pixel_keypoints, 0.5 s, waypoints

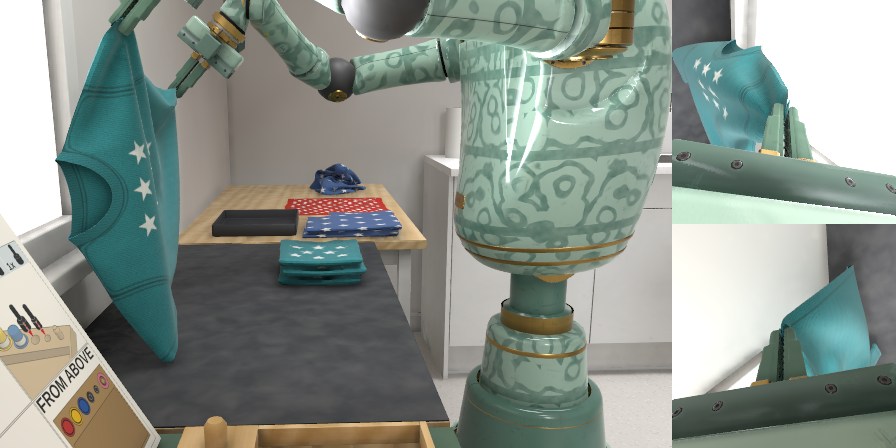R -287 -244 1129, -66 74 11, 75 64 17, 3. L -276 -262 808, -66 75 11, -75 -65 -8, 4. Base. Camera 1180, -1 -98 -20

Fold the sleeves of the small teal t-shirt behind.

R379208498335282499343291498 L339110497278186498290201498 B500500500
